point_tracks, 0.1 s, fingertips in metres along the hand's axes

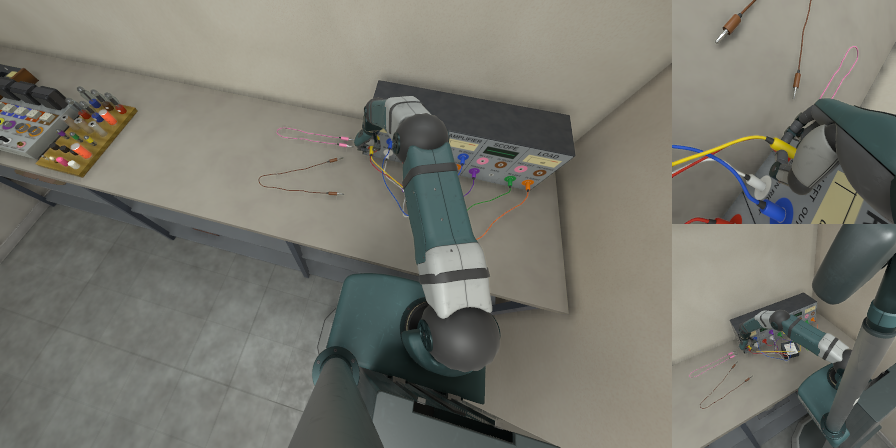R 147 -292 1009, 56 27 79, -79 -12 60, 2, tips 17 34 106, 19 57 108, 6 46 63. Base. Camera 1756, 0 -41 -91
0: (357.1, 133.4, 0.914)
1: (374.2, 149.7, 1.002)
2: (369.3, 150.0, 1.015)
3 thumb: (0.017, 0.034, 0.106)
4 index: (0.019, 0.057, 0.108)
5 middle: (0.006, 0.046, 0.063)
base: (0.000, 0.000, 0.000)

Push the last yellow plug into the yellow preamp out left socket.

0: (357.6, 131.9, 0.919)
1: (374.3, 150.0, 1.005)
2: (369.9, 150.1, 1.017)
3 thumb: (0.020, 0.050, 0.098)
4 index: (0.022, 0.041, 0.096)
5 middle: (0.006, 0.045, 0.063)
